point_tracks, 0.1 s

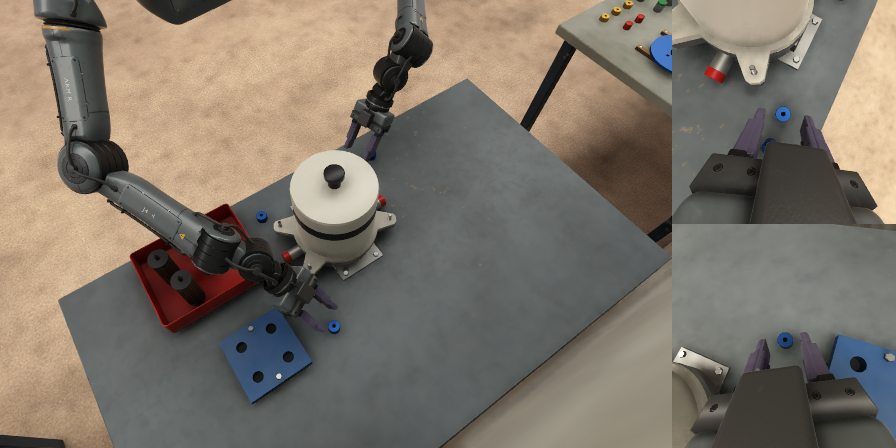R -26 200 951, 63 62 46, -46 78 -42, 45. L 60 -199 1162, -34 77 54, -77 -56 31, 52. Base. Camera 994, -1 -48 -88
0: (285.4, 284.0, 0.895)
1: (330.1, 302.0, 0.965)
2: (315.9, 328.1, 0.937)
10: (375.1, 106.9, 1.097)
11: (347.0, 141.5, 1.173)
12: (368.3, 155.2, 1.151)
base: (0.000, 0.000, 0.000)

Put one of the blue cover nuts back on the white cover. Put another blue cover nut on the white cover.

0: (286.4, 285.1, 0.899)
1: (330.8, 302.9, 0.968)
2: (316.7, 329.0, 0.941)
10: (374.5, 108.6, 1.101)
11: (346.5, 142.9, 1.177)
12: (367.7, 156.6, 1.155)
